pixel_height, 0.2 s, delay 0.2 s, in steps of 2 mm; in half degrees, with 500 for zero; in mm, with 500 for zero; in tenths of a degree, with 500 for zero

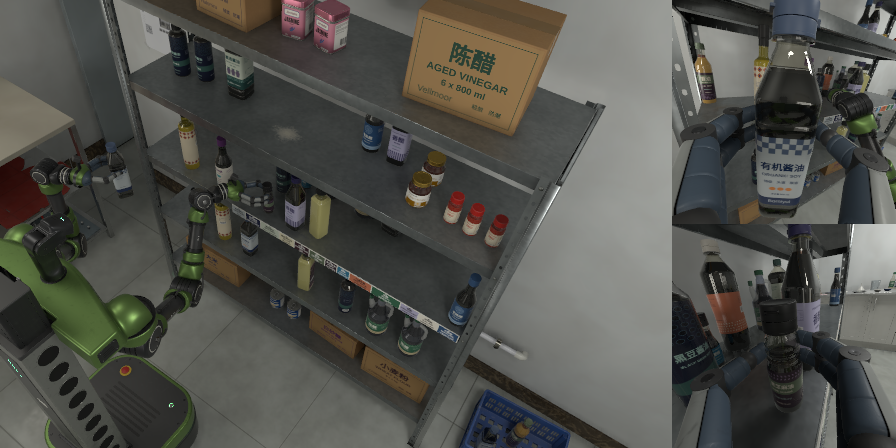R -148 1389 1378, 99 0 -12, -12 0 -99, 28, tips 0 -24 145, 12 19 146, -12 23 147. L -693 1340 1427, 88 0 47, 47 0 -88, 51, tips 0 36 145, 12 -33 146, -12 -32 146. Base. Camera 2442, 6 74 67, 100 -8 0

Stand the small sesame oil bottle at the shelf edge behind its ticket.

R235193527501500499485t500517494i500487495m500485495 L114166552500500500485t500472493i500524493m500523493 B500500500
